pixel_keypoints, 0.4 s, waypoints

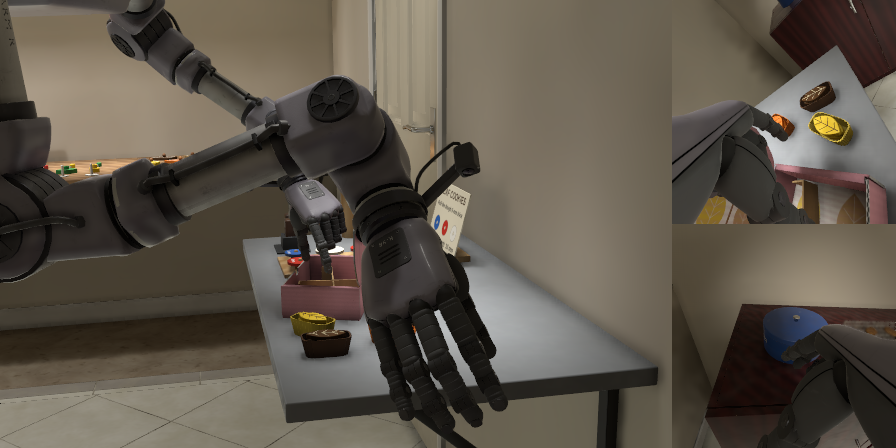R 118 119 641, 51 85 7, -20 20 -96, 96, tips 15 -12 123, 26 105 124, 5 106 125, -16 106 122, -40 102 103. L -30 62 1403, 19 95 25, -48 -13 87, 61, tips 15 5 125, 25 -98 125, 5 -44 74, -11 -40 66, -27 -37 60. Base. Camera 1247, -3 -98 -21

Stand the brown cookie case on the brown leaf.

R570529499t500500500 L468465446463568438503569450t500500500i500500500m500500500r500500500l500500499 B500500500
